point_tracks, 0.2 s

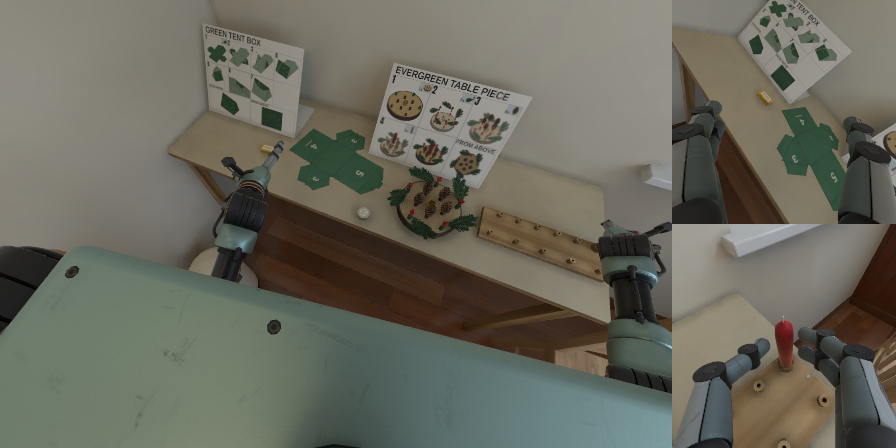R 791 38 678, 76 -8 65, 44 80 -41, 30, tips 0 -24 146, 12 23 147, -12 23 147. L -211 -172 678, -12 -64 76, 83 -49 -28, 126, tips 0 75 145, 12 -74 147, -12 -74 147. Base. Camera 735, 0 -46 -89
0: (623.9, 242.8, 0.600)
1: (615.8, 229.5, 0.688)
2: (632.7, 244.5, 0.667)
3: (0.000, -0.024, 0.146)
4: (0.012, 0.023, 0.147)
5: (-0.012, 0.023, 0.147)
10: (252.2, 183.1, 0.587)
11: (278.4, 145.0, 0.658)
12: (238.8, 174.7, 0.699)
13: (0.000, 0.075, 0.145)
14: (0.012, -0.074, 0.147)
15: (-0.012, -0.074, 0.147)
base: (0.000, 0.000, 0.000)

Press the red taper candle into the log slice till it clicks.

0: (622.2, 242.8, 0.610)
1: (614.5, 229.6, 0.698)
2: (631.0, 244.3, 0.677)
10: (252.2, 183.0, 0.587)
11: (278.4, 144.9, 0.658)
12: (238.8, 174.7, 0.699)
